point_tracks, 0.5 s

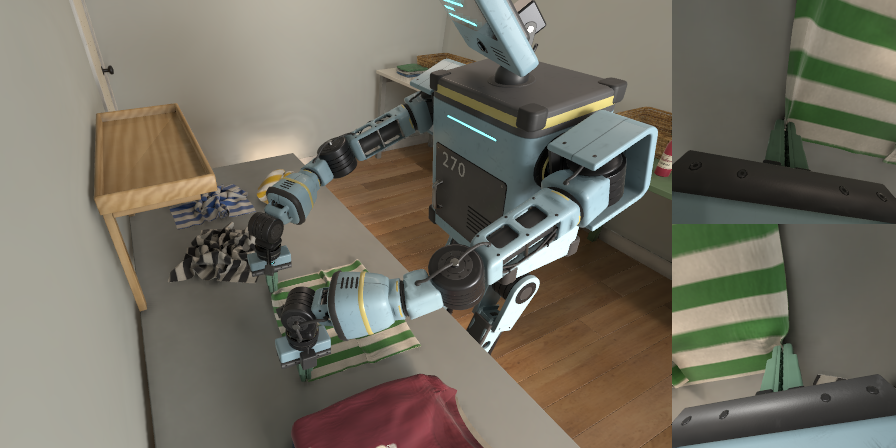R -183 182 1157, 0 83 56, -92 21 -32, 2. L -71 344 917, 0 83 56, 93 -20 31, 2. Base. Camera 1611, 0 -83 -56
0: (268.0, 253.1, 1.090)
1: (275.4, 284.8, 1.161)
2: (268.0, 286.8, 1.154)
10: (301.9, 338.2, 0.849)
11: (308.7, 371.5, 0.920)
12: (299.4, 374.6, 0.913)
base: (0.000, 0.000, 0.000)

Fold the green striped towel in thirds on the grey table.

0: (283.5, 232.7, 1.072)
1: (286.9, 267.1, 1.140)
2: (280.1, 268.6, 1.132)
10: (323.6, 312.9, 0.829)
11: (324.9, 350.1, 0.898)
12: (316.5, 352.6, 0.891)
